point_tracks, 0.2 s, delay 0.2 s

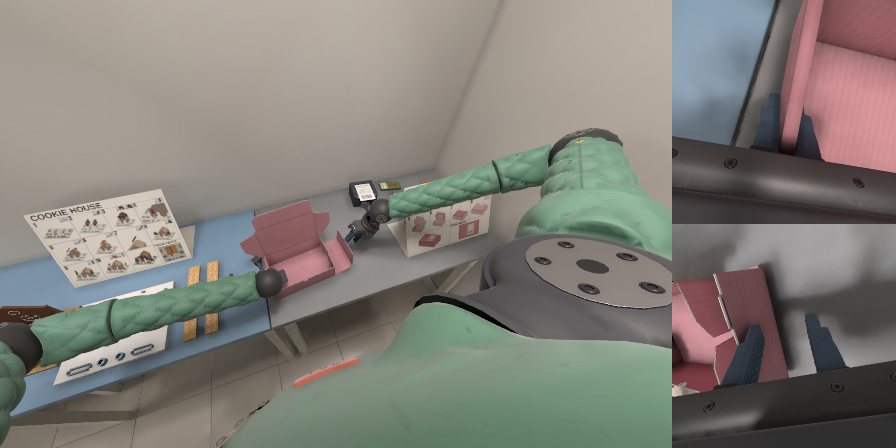R 63 67 933, -47 54 70, 82 -3 58, 41. L -246 217 871, -20 19 96, 91 -33 26, 9. Base. Head -29 50. Camera 829, 0 -64 -77
0: (366.6, 223.5, 0.849)
1: (344.3, 239.5, 0.915)
2: (355.8, 238.4, 0.950)
10: (269.3, 280.4, 0.755)
11: (275.4, 277.4, 0.874)
12: (268.0, 280.3, 0.867)
base: (0.000, 0.000, 0.000)
head: (-0.507, 0.874)

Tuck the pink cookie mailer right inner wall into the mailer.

0: (356.1, 228.9, 0.809)
1: (331.1, 241.0, 0.879)
2: (345.5, 239.6, 0.920)
10: (269.8, 283.3, 0.768)
11: (274.8, 278.6, 0.887)
12: (268.2, 281.3, 0.880)
